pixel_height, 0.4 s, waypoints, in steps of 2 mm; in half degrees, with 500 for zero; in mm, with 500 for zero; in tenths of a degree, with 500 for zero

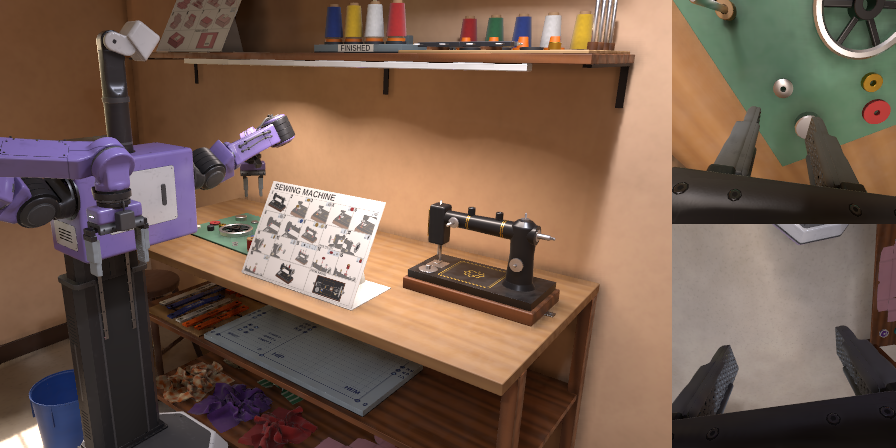R -439 409 1079, 0 100 0, 63 0 78, 94. L -317 515 2120, 0 100 0, -98 0 -19, 45. Base. Camera 1445, 0 29 96, 100 -1 0

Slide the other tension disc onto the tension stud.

R120261518 L254216417499500499500 B500500500
